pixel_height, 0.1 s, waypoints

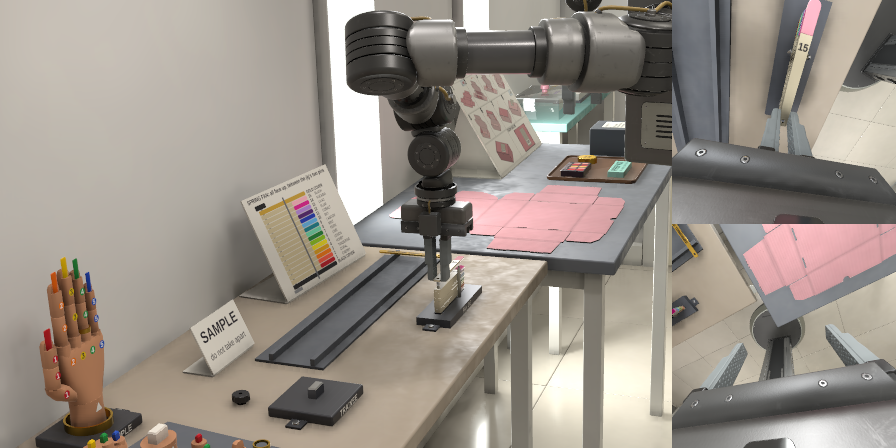R 456 369 2036, 0 100 0, 61 0 79, 110. L 140 581 1692, 0 100 0, 91 -1 -41, 11. Camera 665, -2 28 96, 100 6 0

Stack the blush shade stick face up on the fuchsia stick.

R582102296 L438274079500499500489
